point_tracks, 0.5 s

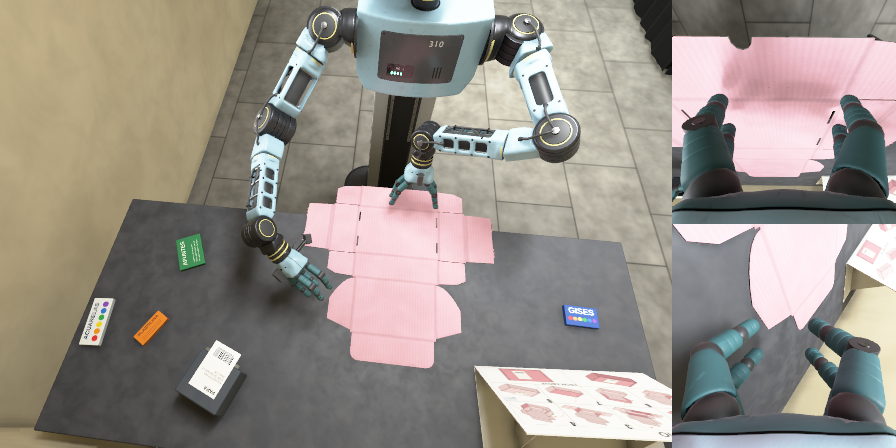R -50 173 1012, 62 70 36, 53 -4 -85, 49, tips 18 -33 131, 19 33 131, -19 33 131, -19 -33 131. L 240 -76 1179, -2 72 70, 99 9 -7, 112, tips 19 66 131, 19 -66 131, -19 -66 131, -19 66 131. Base. Camera 1807, -3 -47 -88
0: (285.6, 258.2, 0.969)
1: (309.8, 286.9, 1.041)
2: (322.6, 289.7, 0.982)
3: (0.018, -0.033, 0.131)
4: (0.019, 0.033, 0.131)
5: (-0.019, 0.033, 0.131)
6: (-0.019, -0.033, 0.131)
10: (419.3, 166.4, 1.096)
11: (434.3, 200.3, 1.174)
12: (391.3, 196.4, 1.184)
13: (0.019, 0.066, 0.131)
14: (0.019, -0.066, 0.131)
15: (-0.019, -0.066, 0.131)
16: (-0.019, 0.066, 0.131)
base: (0.000, 0.000, 0.000)

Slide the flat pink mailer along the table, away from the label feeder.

0: (290.4, 263.6, 1.015)
1: (317.6, 292.4, 1.072)
2: (327.1, 293.5, 1.008)
3: (0.019, -0.033, 0.131)
10: (411.9, 165.9, 1.131)
11: (427.3, 198.6, 1.210)
12: (385.5, 195.2, 1.220)
